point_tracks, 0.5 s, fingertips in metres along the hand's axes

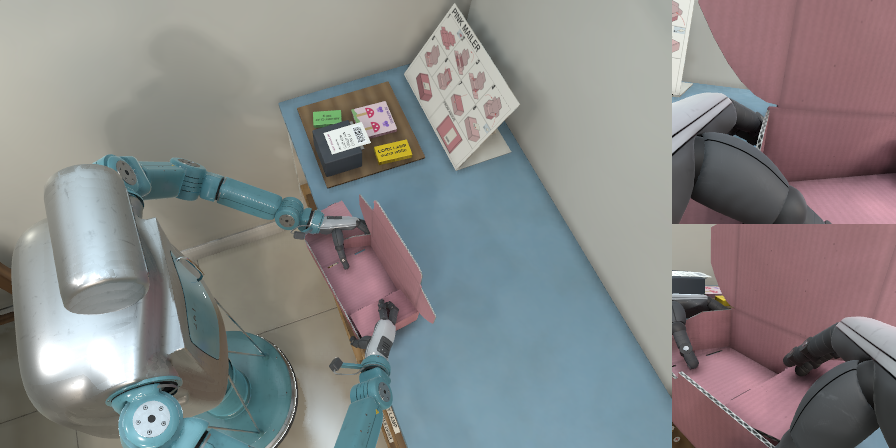R 79 237 1320, -26 -16 95, 64 -76 5, 96, tips 16 -8 122, 21 104 125, 4 106 125. L 74 75 1444, 56 81 16, -83 56 8, 96, tips 24 11 122, 21 -96 126, 4 -106 126. Base. Camera 1354, -4 -44 -90
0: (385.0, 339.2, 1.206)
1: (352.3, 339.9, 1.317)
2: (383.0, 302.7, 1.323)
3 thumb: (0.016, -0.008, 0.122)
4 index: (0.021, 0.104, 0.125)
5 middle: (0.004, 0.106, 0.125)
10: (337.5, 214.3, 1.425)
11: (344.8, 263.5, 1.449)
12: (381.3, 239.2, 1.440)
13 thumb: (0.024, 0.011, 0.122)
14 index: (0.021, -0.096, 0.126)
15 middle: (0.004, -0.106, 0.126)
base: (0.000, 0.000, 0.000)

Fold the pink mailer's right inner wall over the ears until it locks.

0: (388.0, 338.6, 1.208)
1: (357.5, 347.2, 1.316)
2: (380.3, 305.5, 1.329)
3 thumb: (0.016, -0.003, 0.124)
4 index: (0.021, 0.102, 0.126)
5 middle: (0.003, 0.102, 0.126)
10: (337.0, 216.1, 1.428)
11: (346.6, 263.4, 1.454)
12: (378.7, 242.1, 1.444)
13 thumb: (0.013, 0.007, 0.122)
14 index: (0.021, -0.093, 0.127)
15 middle: (0.004, -0.107, 0.126)
